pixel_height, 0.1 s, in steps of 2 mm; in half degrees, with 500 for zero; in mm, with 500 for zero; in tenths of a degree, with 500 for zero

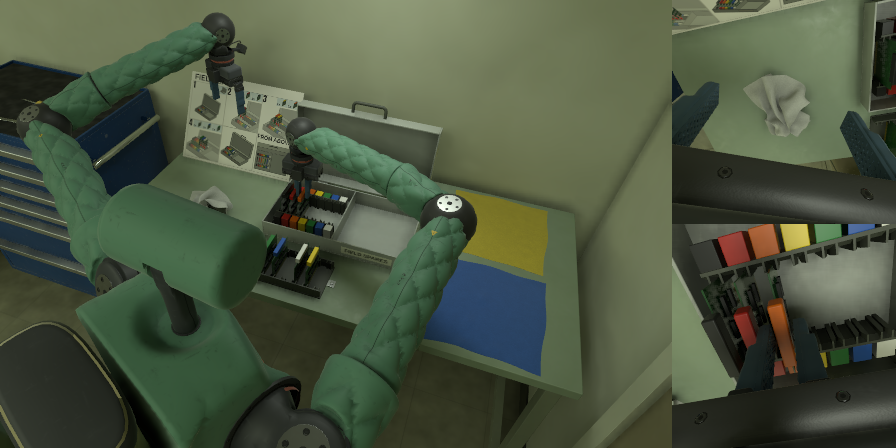R -71 888 1092, 0 100 0, 94 0 -34, 18. L -298 675 1245, 0 100 0, 73 0 -69, 110. Base. Camera 1835, 2 68 73, 100 -3 0

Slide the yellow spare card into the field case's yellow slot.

R302185487 L227101580500500500500 B500500500
